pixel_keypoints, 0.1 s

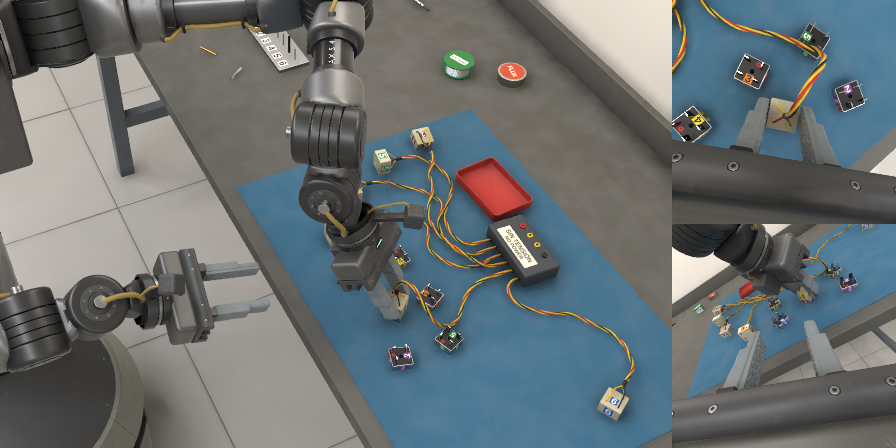R -107 83 1222, 89 -9 44, 29 86 -42, 43. L 82 105 1295, 42 73 53, -39 68 -62, 33. Camera 1061, 4 -67 -75

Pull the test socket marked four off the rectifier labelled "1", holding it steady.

R329610500 L521516500555619508559603492
